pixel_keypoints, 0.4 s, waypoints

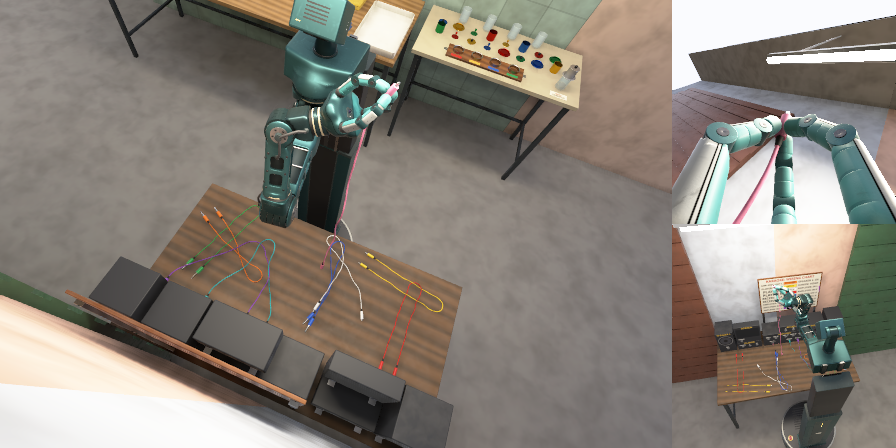R 87 -227 614, 64 -8 -76, -76 6 -65, 6, tips 0 -12 151, 8 5 150, -11 6 151. Base. Camera 1374, 11 -47 -88

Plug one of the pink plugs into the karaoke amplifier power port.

R504338501552308498544305505t500516491i487492492m518487487 B500500500
